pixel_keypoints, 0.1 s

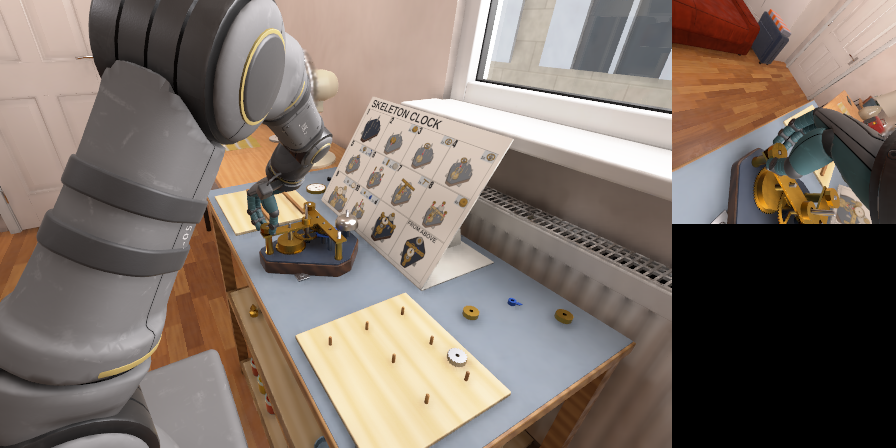R -133 4 667, -1 87 49, -74 -34 59, 18, tips 12 22 105, 20 52 105, 5 53 106. Base. Camera 428, 1 -87 -50

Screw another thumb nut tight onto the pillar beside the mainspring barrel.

R424412500431507501429498497t501513497i499496499m500492497 B500500500
